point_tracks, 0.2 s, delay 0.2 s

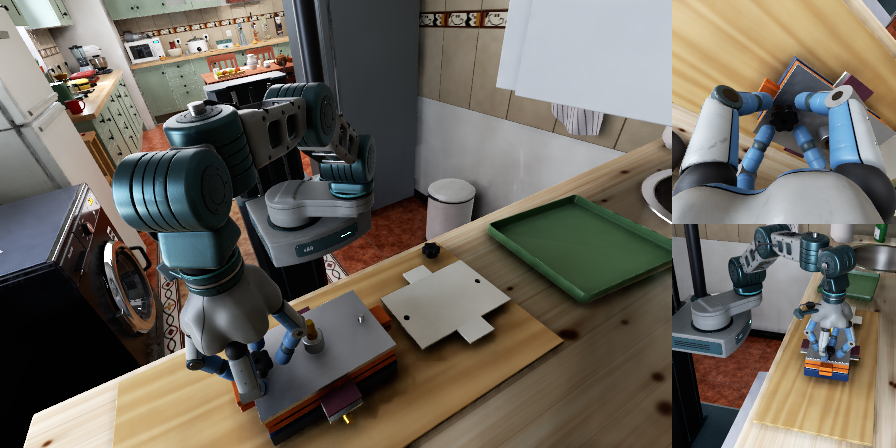R -104 183 425, 12 81 58, 96 -25 15, 45, tips 0 -32 158, 32 0 157, 0 32 157, -32 0 157. Base. Camera 484, -11 -81 -58
0: (228.3, 300.2, 0.356)
1: (232.1, 368.2, 0.420)
2: (280.5, 353.1, 0.430)
3: (0.000, -0.032, 0.158)
4: (0.032, 0.000, 0.157)
5: (0.000, 0.032, 0.157)
6: (-0.032, 0.000, 0.157)
base: (0.000, 0.000, 0.000)

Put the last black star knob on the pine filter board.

0: (228.9, 298.9, 0.355)
1: (241.3, 348.1, 0.442)
2: (273.0, 373.2, 0.406)
3: (0.000, -0.033, 0.157)
4: (0.032, 0.000, 0.158)
5: (0.000, 0.031, 0.157)
6: (-0.031, 0.000, 0.157)
